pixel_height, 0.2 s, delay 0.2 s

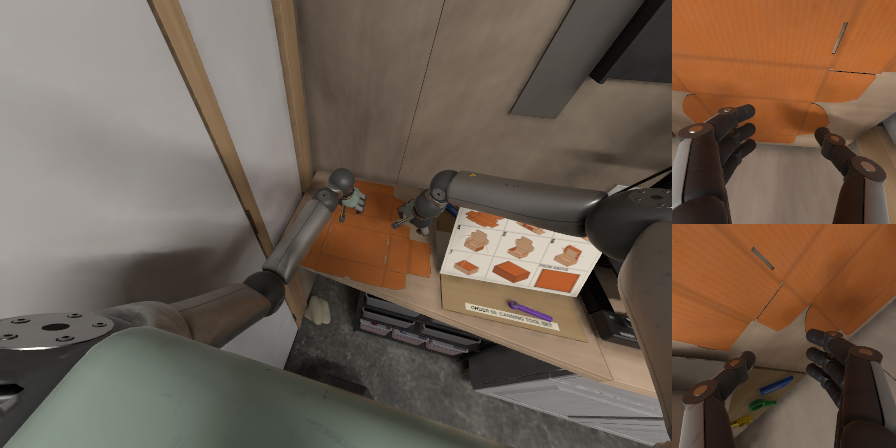R 278 619 532, 13 87 48, -50 -36 79, 59, tips 0 -43 145, 23 34 146, 0 34 146, -23 34 146. L 49 617 616, 14 87 48, -96 1 27, 69, tips 0 46 145, 23 -41 146, 0 -41 146, -23 -41 146. Base. Camera 715, 0 77 64, 100 0 0

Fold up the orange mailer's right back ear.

R411219091505504501489t500507500i500497500m500497500r500497500 L348203099500500500504t500500500i500497500m500497500r500497500 B500500500
